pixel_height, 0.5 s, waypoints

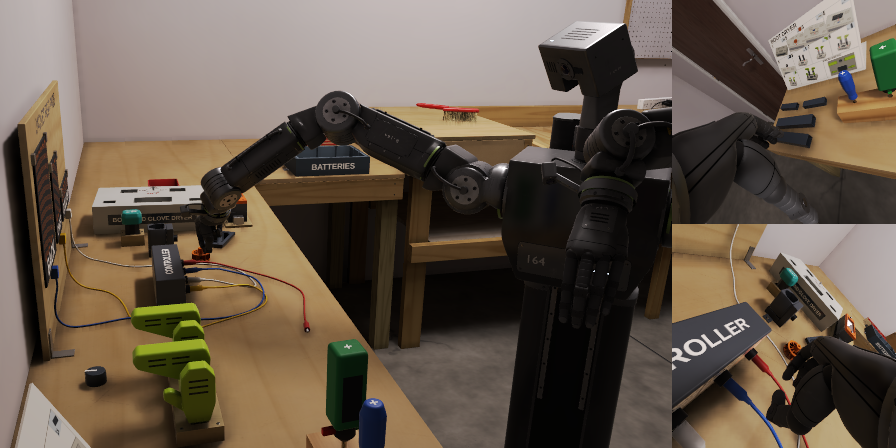R -284 551 1472, -1 100 1, -42 -1 91, 7, tips 15 25 91, 15 53 91, 5 37 62, -8 34 54, -18 33 50. L 299 326 745, 0 100 0, 45 0 89, 81, tips 13 10 103, 18 -89 104, 3 -90 105, -11 -90 102, -24 -88 86. Base. Camera 628, 1 31 95, 100 -3 0

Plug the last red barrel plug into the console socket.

R225263086500427499501t500500500i500500500m500500500r500500501l500500500 L574299303 B500500500
